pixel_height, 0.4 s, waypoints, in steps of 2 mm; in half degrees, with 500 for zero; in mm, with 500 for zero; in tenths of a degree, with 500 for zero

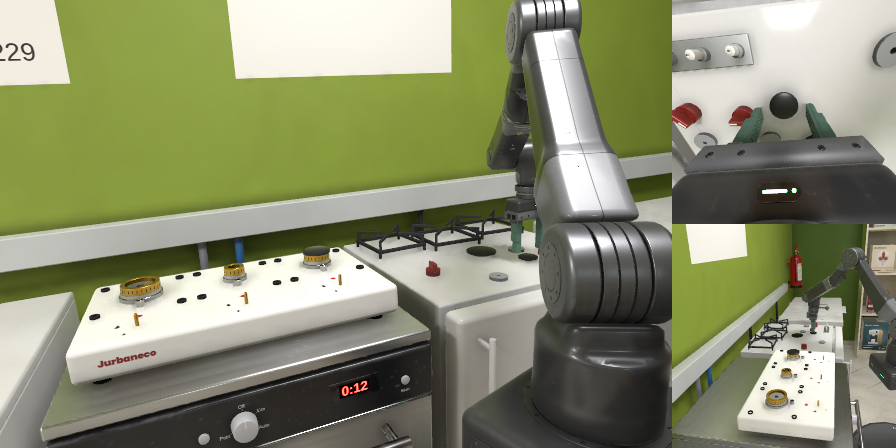R 456 328 1044, 0 100 0, -93 0 -35, 62. Base. Camera 1215, -1 23 97, 100 7 0

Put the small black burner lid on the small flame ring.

R527253433 B501500500
